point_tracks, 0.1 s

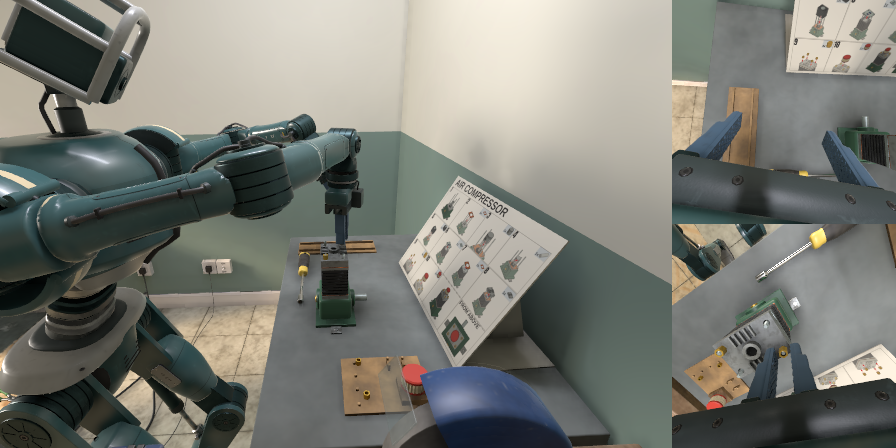R 14 28 770, 0 92 38, 26 -37 89, 17. L 14 -82 948, 51 82 27, -13 38 -92, 98. Base. Camera 497, -1 -93 -38
0: (341.2, 184.5, 0.724)
1: (339.0, 238.8, 0.754)
2: (342.9, 232.2, 0.787)
10: (317.7, 156.6, 0.916)
11: (337.3, 200.7, 0.894)
12: (342.2, 187.9, 1.003)
base: (0.000, 0.000, 0.000)

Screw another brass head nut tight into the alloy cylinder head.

0: (341.1, 184.9, 0.725)
1: (343.2, 239.2, 0.754)
2: (338.8, 232.6, 0.787)
10: (317.7, 156.6, 0.916)
11: (337.4, 200.7, 0.894)
12: (342.2, 187.9, 1.003)
